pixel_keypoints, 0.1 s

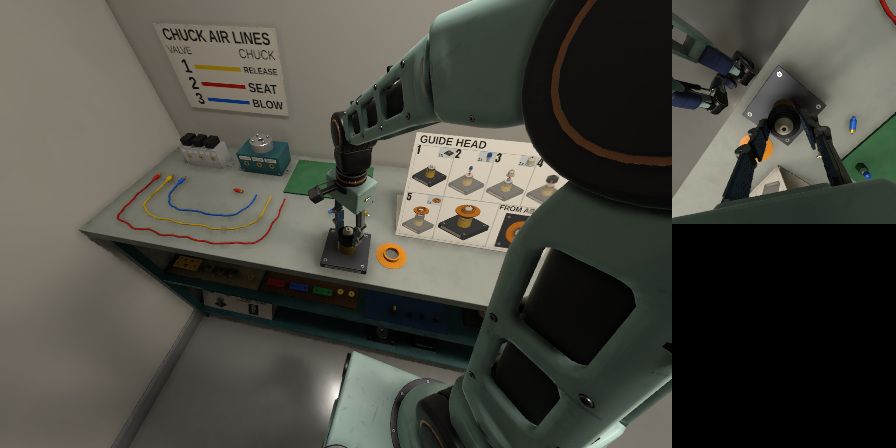R 32 21 601, 0 64 77, -68 -56 48, 53. Base. Camera 567, 0 -65 -76

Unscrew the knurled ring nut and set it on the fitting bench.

R513459493522513513501505475 B500500500
